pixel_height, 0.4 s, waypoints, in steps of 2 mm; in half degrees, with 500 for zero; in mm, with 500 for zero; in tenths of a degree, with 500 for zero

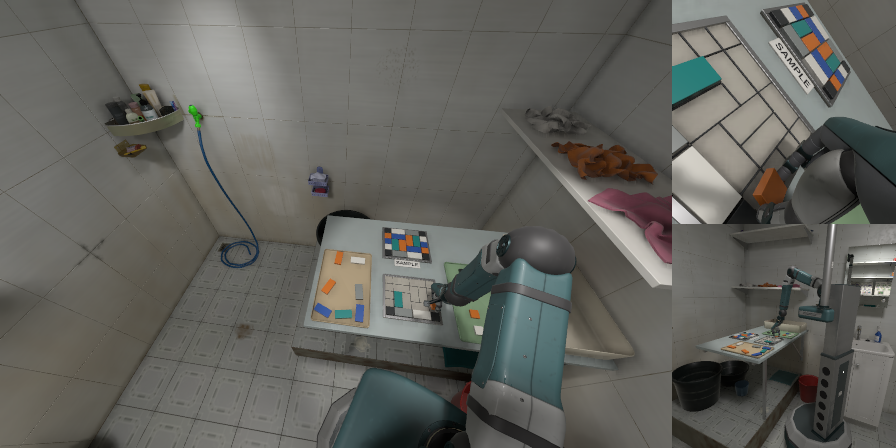R 403 891 364, 12 96 -25, 12 24 96, 17, tips 15 24 125, 15 68 126, 7 44 67. Base. Camera 1790, 0 74 67, 100 0 0

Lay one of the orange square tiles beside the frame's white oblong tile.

R433304444500501500485t500506499i501494499m500500500 B500500500
